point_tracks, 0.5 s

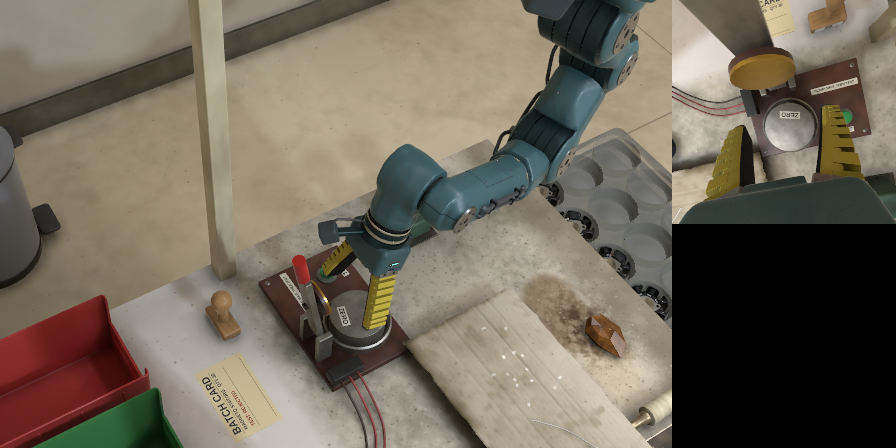R 22 107 1430, -32 72 61, -53 -67 52, 83. Base. Camera 1274, 5 -63 -78
0: (379.0, 238.1, 1.357)
1: (369.6, 323.3, 1.404)
2: (331.4, 272.5, 1.457)
base: (0.000, 0.000, 0.000)

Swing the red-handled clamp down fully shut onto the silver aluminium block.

0: (365.0, 197.3, 1.263)
1: (341.6, 280.8, 1.314)
2: (316.7, 247.7, 1.347)
